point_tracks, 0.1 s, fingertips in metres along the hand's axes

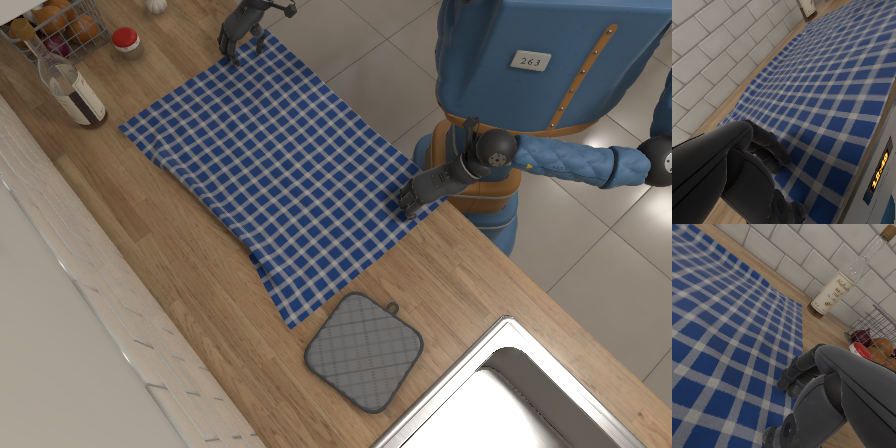R -224 -429 1228, -1 39 92, -88 43 -19, 46, tips 17 15 124, 26 77 125, 6 77 124, -15 78 121. L 190 -55 1074, -1 38 92, 96 -26 12, 45, tips 17 -16 124, 26 -77 125, 6 -77 124, -15 -78 121. Camera 990, 0 -38 -92
0: (237.8, 15.9, 1.117)
1: (258.0, 48.3, 1.234)
2: (234.1, 57.8, 1.222)
3 thumb: (0.017, 0.015, 0.124)
4 index: (0.026, 0.077, 0.125)
5 middle: (0.006, 0.077, 0.124)
6 ring: (-0.015, 0.078, 0.121)
10: (431.5, 172.2, 0.963)
11: (434.8, 194.5, 1.078)
12: (407.1, 201.9, 1.070)
13 thumb: (0.017, -0.016, 0.124)
14 index: (0.026, -0.077, 0.125)
15 middle: (0.006, -0.077, 0.124)
16 ring: (-0.015, -0.078, 0.121)

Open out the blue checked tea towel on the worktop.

0: (239.2, 16.9, 1.122)
1: (259.4, 49.0, 1.239)
2: (234.9, 58.8, 1.226)
3 thumb: (0.017, 0.013, 0.125)
10: (432.7, 173.1, 0.967)
11: (436.5, 195.1, 1.082)
12: (407.4, 202.9, 1.074)
13 thumb: (0.018, -0.012, 0.124)
15 middle: (0.006, -0.078, 0.124)
16 ring: (-0.016, -0.077, 0.121)
